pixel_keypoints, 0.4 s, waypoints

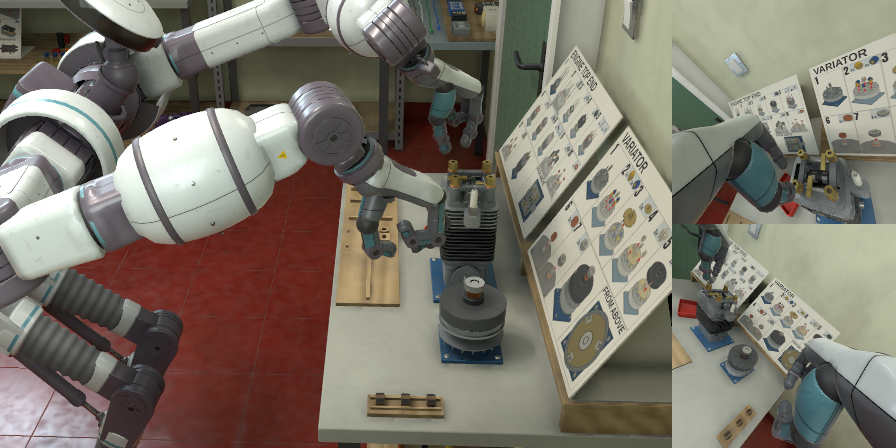R 94 43 1157, 1 87 49, 96 -15 24, 9, tips 24 37 133, 26 79 135, 9 54 93. L 217 -152 1514, 5 86 51, -85 31 -43, 12, tips 21 -36 153, 23 -80 155, 9 -55 93. Base. Camera 896, -1 -87 -49

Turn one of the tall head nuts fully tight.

R569429500556546500578541501t500500500i500500500m500500500 L618282500591389487643362513t500545500i507456500m499440561 B500500500
